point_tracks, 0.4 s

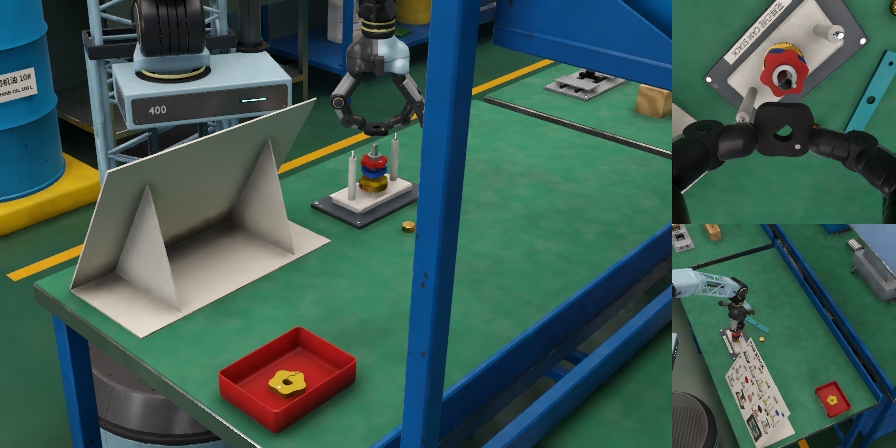R 75 -182 1656, 0 88 48, 100 -1 2, 36, tips 0 -31 159, 30 96 176, 0 28 160, -30 101 174. Base. Camera 1640, 2 -88 -47
0: (376.7, 63.5, 1.598)
1: (360.3, 125.6, 1.655)
2: (390.3, 125.3, 1.656)
3: (0.000, -0.031, 0.159)
4: (0.030, 0.096, 0.176)
5: (0.000, 0.028, 0.160)
6: (-0.030, 0.101, 0.174)
base: (0.000, 0.000, 0.000)

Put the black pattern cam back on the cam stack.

0: (376.4, 68.7, 1.622)
1: (364.2, 129.6, 1.680)
2: (385.9, 129.3, 1.681)
3: (0.000, -0.016, 0.151)
4: (0.030, 0.095, 0.176)
5: (0.000, 0.004, 0.148)
6: (-0.030, 0.099, 0.175)
